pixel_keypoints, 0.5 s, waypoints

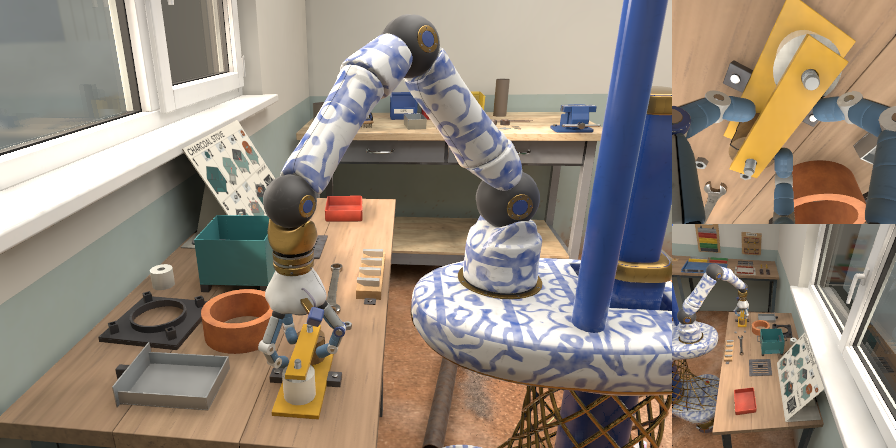R -58 203 795, 3 93 36, -99 -3 14, 54, tips 0 -35 136, 30 18 136, -30 17 136. Base. Camera 523, -2 -93 -36

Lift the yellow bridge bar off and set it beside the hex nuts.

R458590500477693502447690498t500508498i492495496m508496496 B500500500
